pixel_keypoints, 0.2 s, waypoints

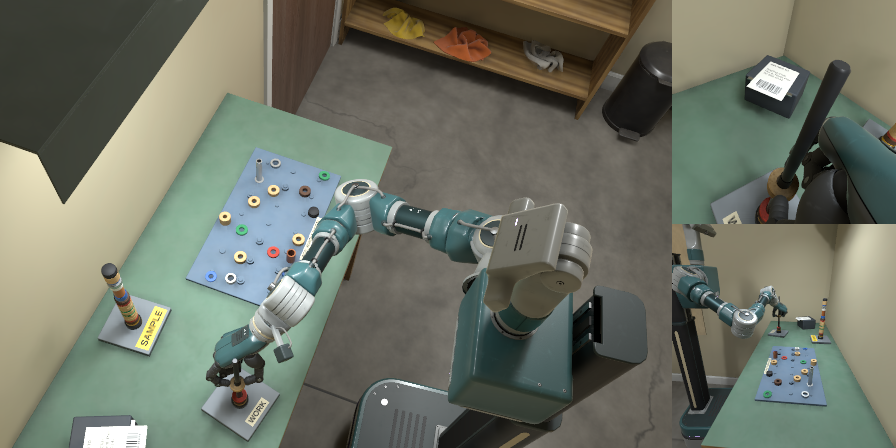R -192 313 1204, -4 82 58, -99 6 -14, 14, tips 17 26 107, 17 66 108, 6 45 63, -10 42 56, -22 42 51. Camera 1332, 10 -52 -85

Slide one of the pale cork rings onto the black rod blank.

R399689544407750541397751543t500505498i501493498m500500500r499500500l500500500
